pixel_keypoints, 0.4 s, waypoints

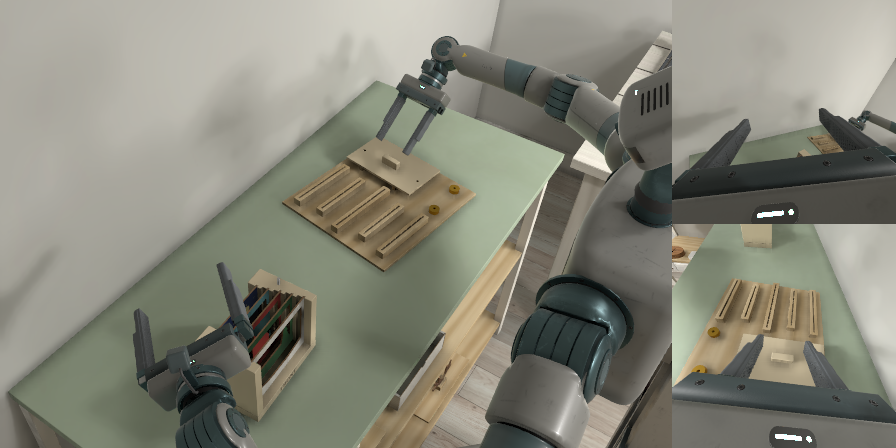R 147 -207 1832, -52 85 7, -74 -49 46, 75. L -222 105 1051, -30 -58 75, 87 -49 -3, 128. Base. Camera 1223, 4 -72 -70

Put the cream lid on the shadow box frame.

R579341522569413523540389522 L360695500 B500500500
